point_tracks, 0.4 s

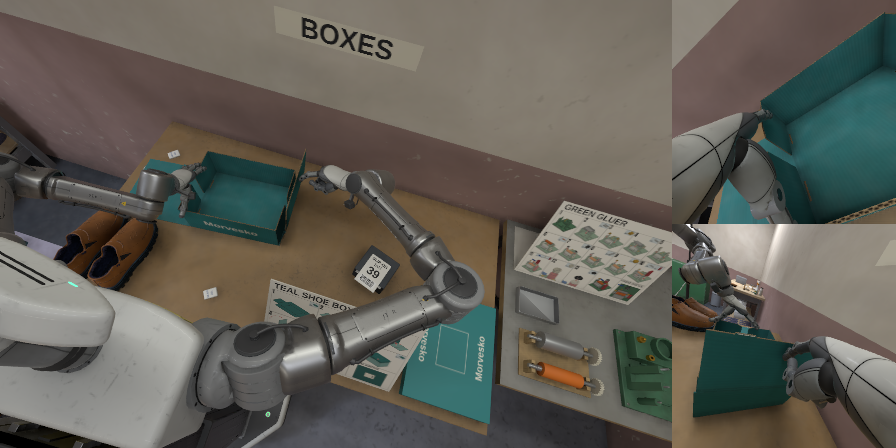R -58 -98 989, -44 41 80, -65 -76 4, 0, tips 27 85 102, 31 118 131, 6 43 70, -11 41 64. L -490 -97 1067, -11 49 86, -6 86 -50, 104, tips 6 39 115, 29 -155 104, 4 -169 105, -19 -156 105. Base. Camera 1062, 9 -45 -89
0: (333.1, 172.0, 0.893)
1: (318.9, 194.7, 0.988)
2: (314.9, 190.0, 0.989)
3: (0.027, 0.085, 0.102)
4: (0.031, 0.118, 0.131)
5: (0.006, 0.043, 0.070)
6: (-0.011, 0.041, 0.064)
10: (182.4, 172.9, 0.963)
11: (187.9, 209.9, 1.035)
12: (198.5, 180.7, 1.098)
13: (0.006, 0.039, 0.115)
14: (0.029, -0.155, 0.104)
15: (0.004, -0.169, 0.105)
16: (-0.019, -0.156, 0.105)
base: (0.000, 0.000, 0.000)

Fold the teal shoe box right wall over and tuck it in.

0: (317.5, 165.9, 0.888)
1: (307.2, 188.7, 0.988)
2: (302.5, 184.6, 0.987)
3: (0.027, 0.085, 0.103)
4: (0.031, 0.119, 0.131)
5: (0.005, 0.043, 0.069)
6: (-0.011, 0.041, 0.063)
10: (183.1, 173.0, 0.969)
11: (187.9, 210.5, 1.038)
12: (198.9, 182.0, 1.103)
13: (0.006, 0.040, 0.115)
14: (0.029, -0.155, 0.105)
15: (0.005, -0.162, 0.113)
16: (-0.019, -0.156, 0.106)
